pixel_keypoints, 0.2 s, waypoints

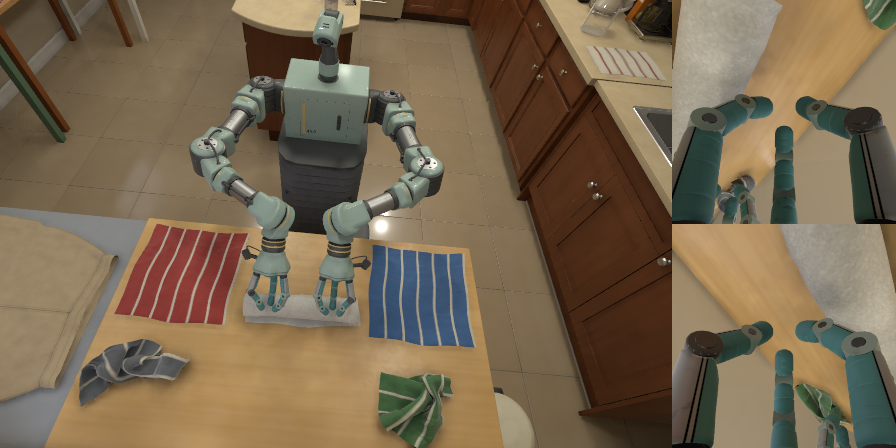R -174 209 936, -11 97 22, 87 -2 50, 24, tips 0 -20 146, 18 10 147, -17 10 147. L -9 221 940, -10 97 22, 86 20 -47, 24, tips 0 21 147, 17 -10 146, -17 -10 147. Base. Camera 1848, 7 -57 -82

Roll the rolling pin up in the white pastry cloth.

R436552502424618501443614505t500500500i500500500m500500500 L500559502504627501488618505t500500500i501500501m500500500 B500500500
